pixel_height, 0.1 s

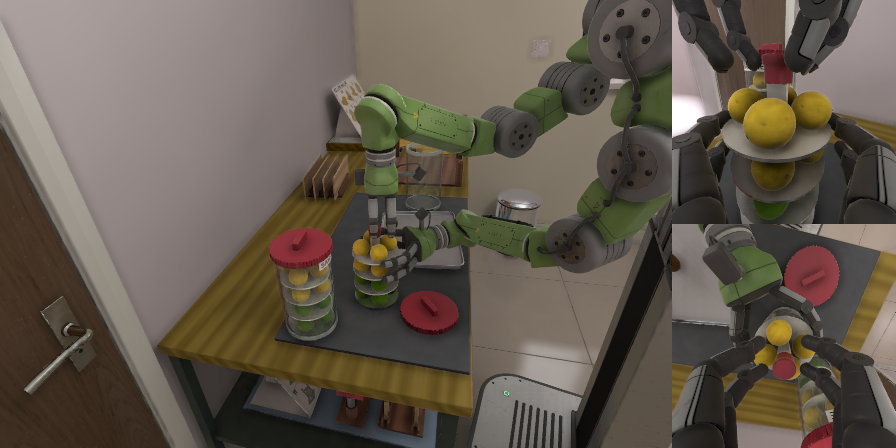R 68 423 718, 0 100 1, -6 1 -100, 38, tips 18 -27 146, 18 27 146, -18 27 146, -18 -27 147. L 50 505 725, -95 3 -31, -31 0 95, 100, tips 19 51 147, 18 -65 145, -18 -71 147, -18 71 147. Base. Camera 632, -4 50 87, 100 8 0

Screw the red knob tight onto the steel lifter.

R380223210500447499500t500500500i500500500m500500500r500500500 L374254127500500500485t500484499i500522503m500500500r500499500
